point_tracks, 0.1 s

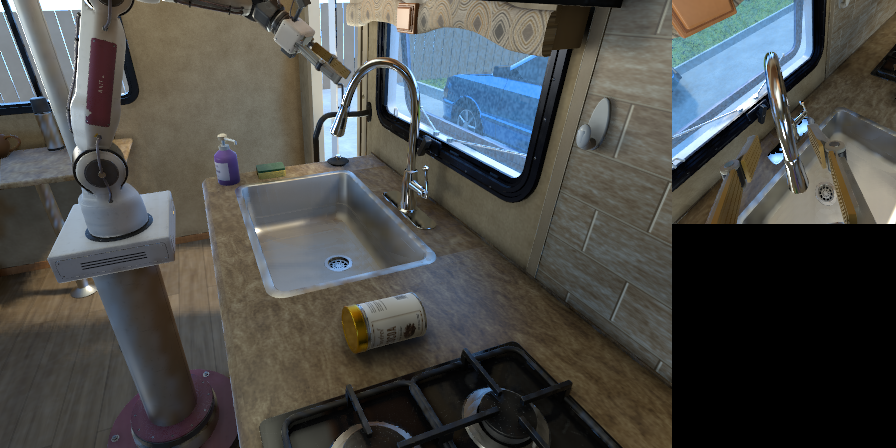R 8 -392 1044, 77 64 6, -33 47 -82, 64. Camera 713, -2 -87 -49
0: (302.6, 42.0, 1.038)
1: (343.2, 70.0, 1.079)
2: (332.7, 75.3, 1.010)

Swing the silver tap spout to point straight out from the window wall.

0: (308.7, 47.8, 1.040)
1: (348.5, 75.8, 1.078)
2: (339.4, 81.0, 1.016)
